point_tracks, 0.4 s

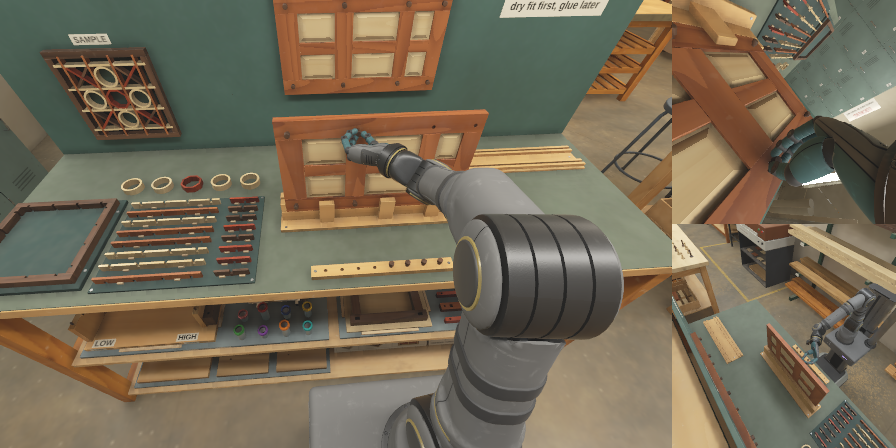R 51 -192 663, -3 -74 67, -99 10 6, 5, tips 14 30 104, 20 47 106, 5 48 105. Base. Head -5 48. Camera 1493, 0 -67 -74
0: (363.8, 169.0, 0.583)
1: (364.2, 133.5, 0.662)
2: (352.7, 134.8, 0.664)
3: (0.014, 0.030, 0.104)
4: (0.020, 0.047, 0.106)
5: (0.005, 0.048, 0.105)
base: (0.000, 0.000, 0.000)
head: (-0.086, 0.839)

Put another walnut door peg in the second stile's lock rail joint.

0: (363.6, 167.0, 0.588)
1: (362.8, 131.4, 0.666)
2: (353.7, 133.5, 0.669)
3: (0.015, 0.042, 0.100)
4: (0.019, 0.040, 0.103)
5: (0.005, 0.041, 0.102)
head: (-0.088, 0.839)
